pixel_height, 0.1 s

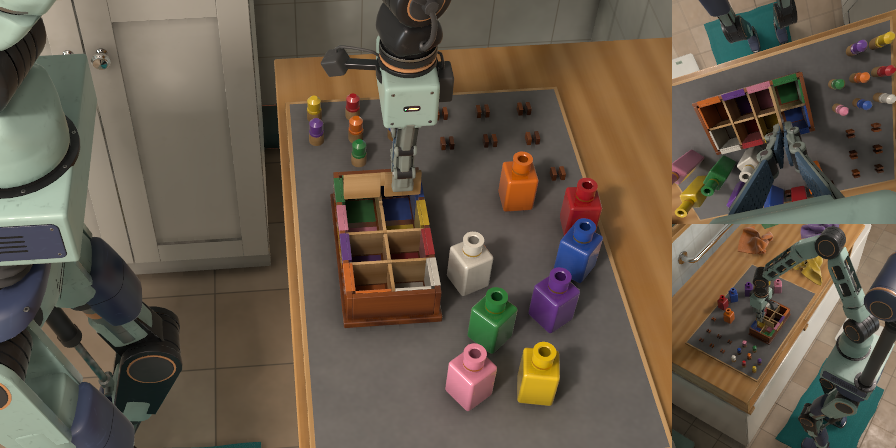R 78 928 885, 1 100 0, -8 0 100, 3. Base. Camera 1037, 0 76 65, 100 0 0

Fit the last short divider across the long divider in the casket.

R401175106501499495497
